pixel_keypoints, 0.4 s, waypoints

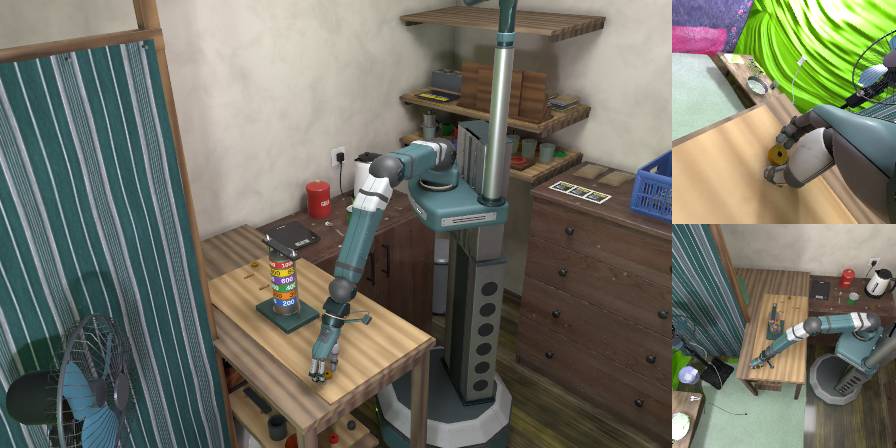R -25 414 1566, 5 89 46, -58 40 -71, 39, tips 15 20 124, 24 74 125, 6 74 125. Base. Camera 1116, -5 -88 -46

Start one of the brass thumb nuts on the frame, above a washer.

R488668500495712497485727503t500505500i500492500m500493500 B500500500
